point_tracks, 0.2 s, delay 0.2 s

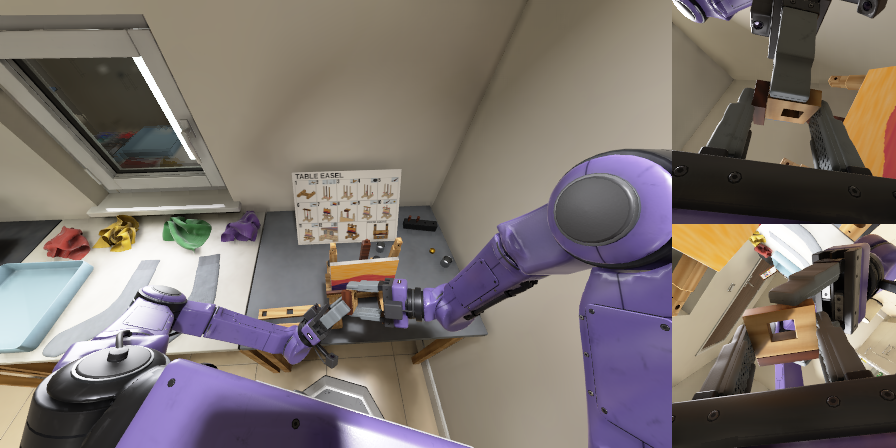R 43 179 535, -94 4 35, 8 99 11, 55. L 26 190 543, 67 -67 -34, 35 -12 93, 51. Base. Camera 788, 0 -64 -77
0: (405.5, 302.2, 0.493)
1: (351.8, 282.8, 0.531)
2: (354.1, 312.7, 0.539)
10: (314.4, 326.7, 0.584)
11: (350.0, 295.2, 0.576)
12: (341.1, 308.4, 0.510)
base: (0.000, 0.000, 0.000)

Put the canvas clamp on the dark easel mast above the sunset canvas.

0: (405.6, 302.2, 0.493)
1: (352.1, 284.8, 0.531)
2: (354.0, 310.7, 0.538)
10: (314.4, 326.5, 0.584)
11: (350.8, 293.9, 0.583)
12: (340.1, 310.2, 0.503)
